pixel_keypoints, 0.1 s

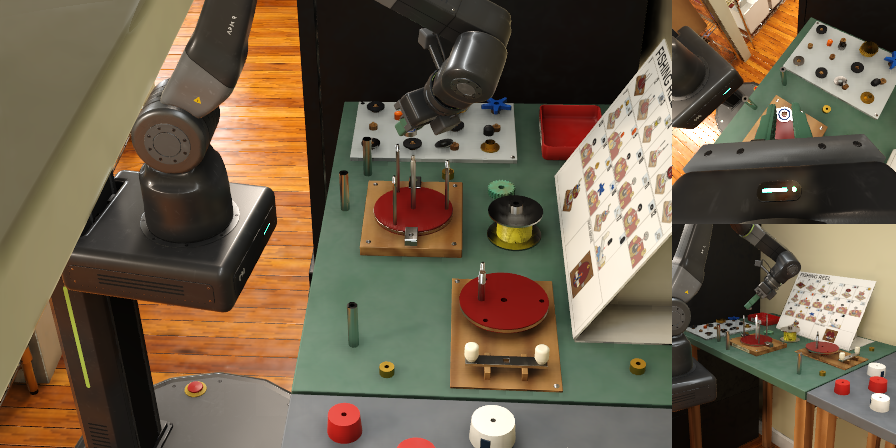R 118 -157 1740, -34 27 90, 84 -34 42, 21. Base. Camera 1041, -4 -81 -58

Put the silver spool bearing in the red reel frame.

R603333482569373488580369482 B500500500
